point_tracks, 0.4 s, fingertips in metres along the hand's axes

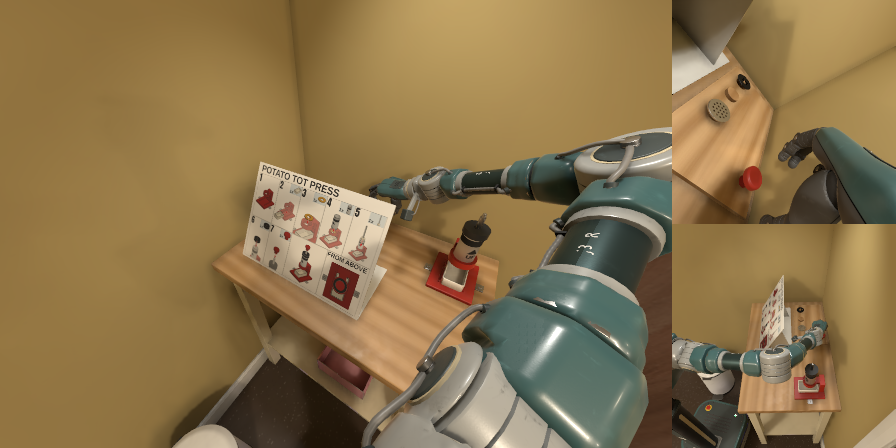R 158 -61 777, 0 41 91, -80 -55 25, 63, tips 15 8 124, 24 86 126, 6 86 125, -10 40 66, -21 39 60. Base. Camera 563, 0 -77 -64
0: (390.3, 184.3, 0.668)
1: (393.2, 211.4, 0.767)
2: (372.1, 198.1, 0.787)
3 thumb: (0.015, 0.008, 0.124)
4 index: (0.024, 0.086, 0.126)
5 middle: (0.006, 0.086, 0.125)
6 ring: (-0.010, 0.040, 0.066)
7 little: (-0.021, 0.039, 0.060)
base: (0.000, 0.000, 0.000)

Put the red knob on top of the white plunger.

0: (381.3, 184.5, 0.716)
1: (384.4, 210.0, 0.815)
2: (363.2, 199.6, 0.831)
5 middle: (0.006, 0.085, 0.125)
